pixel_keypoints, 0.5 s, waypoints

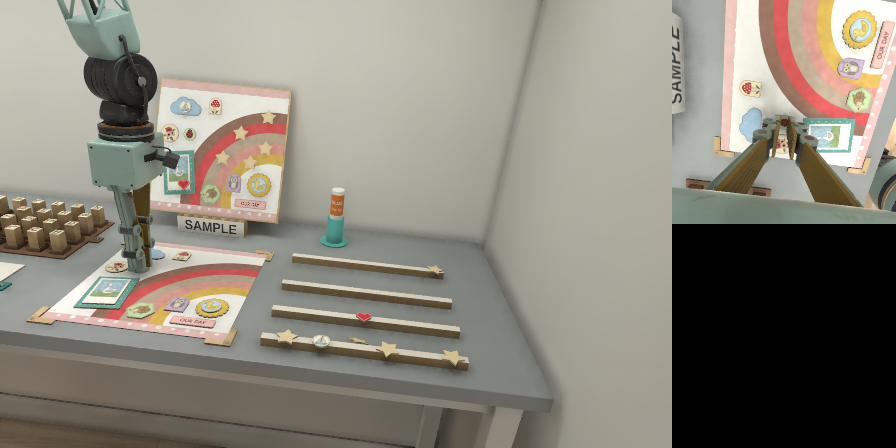R -384 67 882, -8 92 39, -8 38 -92, 13. Camera 464, 8 -92 -39

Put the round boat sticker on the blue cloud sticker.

R306437471318517488303537456
